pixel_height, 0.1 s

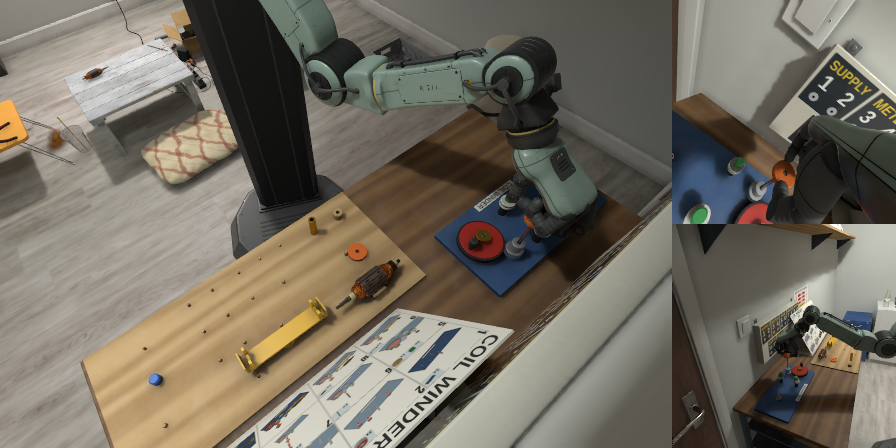R 316 536 341, 0 100 0, 61 0 -79, 19, tips 22 29 129, 23 82 131, 8 53 81, -13 50 72. Base. Camera 673, -4 84 54, 100 5 0

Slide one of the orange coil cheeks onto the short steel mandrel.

R535221132500500500497t500503499i500497499m500500500r500500500 B500500500
